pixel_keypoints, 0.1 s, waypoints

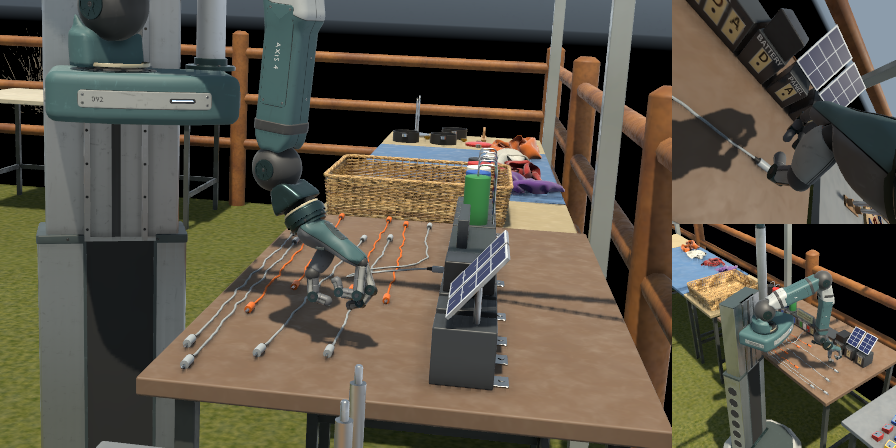R 2 131 1475, -10 99 3, 97 10 -24, 11, tips 17 29 106, 18 65 108, 6 43 74. Base. Camera 498, 4 -98 -21

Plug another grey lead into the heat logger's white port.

R502538493486654492502658494t501500499i500500500m500500499 B500500500
